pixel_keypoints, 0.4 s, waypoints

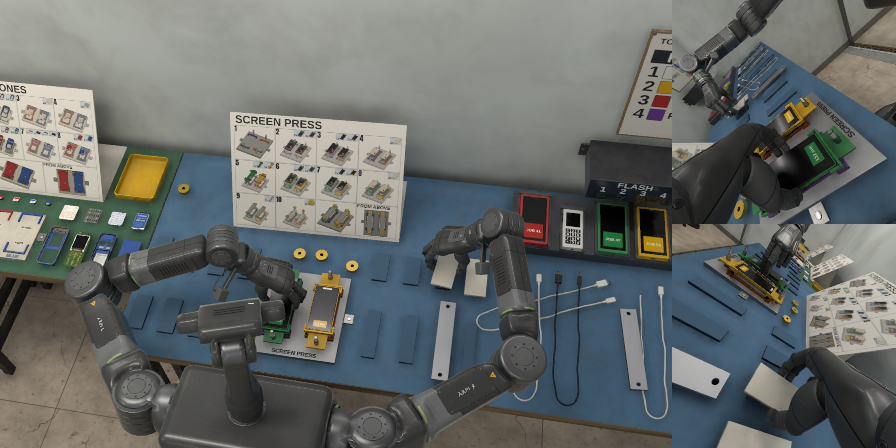R 258 100 1858, 4 56 83, -95 -24 21, 46, tips 15 15 125, 24 77 126, 6 77 126, -10 41 61, -21 40 56. L -125 176 1821, 9 54 84, -98 -12 18, 53, tips 16 -11 125, 24 -78 125, 7 -78 125, -10 -40 63, -21 -39 57. Base. Camera 1635, -6 -57 -82

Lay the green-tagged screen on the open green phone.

R607517491614562492592555491t500508499i500496499m500497500r499501497l500501497 L436570493428604493461611493t500504500i500497500m500497500r500500500l500500500
